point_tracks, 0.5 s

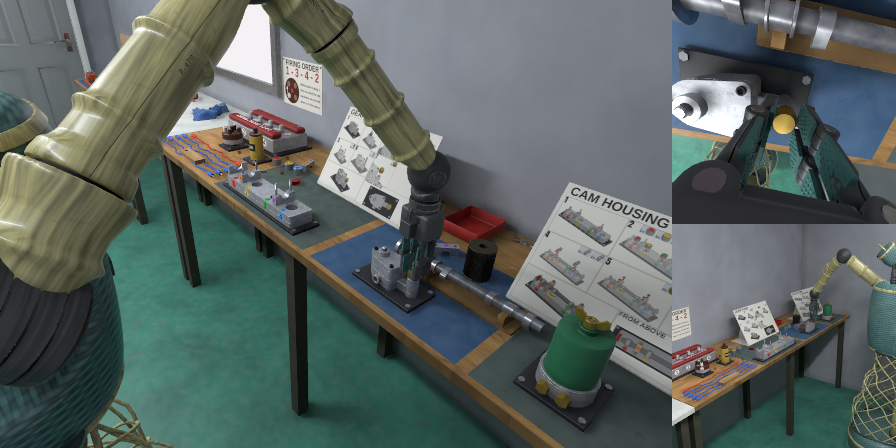R 180 95 950, -2 87 50, 55 43 -72, 25. Base. Camera 641, 2 -87 -49
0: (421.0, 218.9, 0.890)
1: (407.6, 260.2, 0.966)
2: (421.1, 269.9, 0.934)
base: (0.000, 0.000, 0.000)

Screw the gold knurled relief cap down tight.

0: (420.7, 219.0, 0.890)
1: (405.3, 259.4, 0.969)
2: (423.1, 270.9, 0.931)
